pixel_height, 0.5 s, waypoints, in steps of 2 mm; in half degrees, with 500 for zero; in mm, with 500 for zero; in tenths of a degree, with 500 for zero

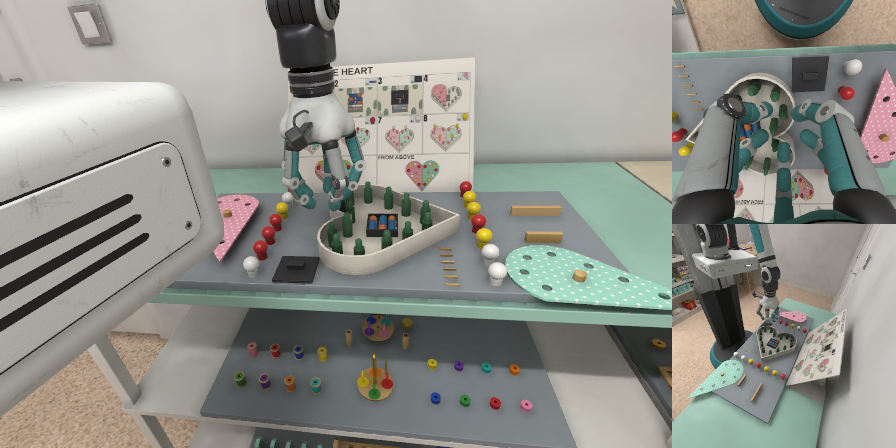R -38 242 494, 0 100 0, -43 1 90, 46, tips 0 -35 146, 26 -9 146, 18 24 147, -17 24 147, -27 -9 147. Base. Camera 1179, -4 52 85, 100 8 0

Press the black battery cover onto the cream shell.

R307201466500529500490t500507500i498500500m498498500r502498500l502501500 B500500500
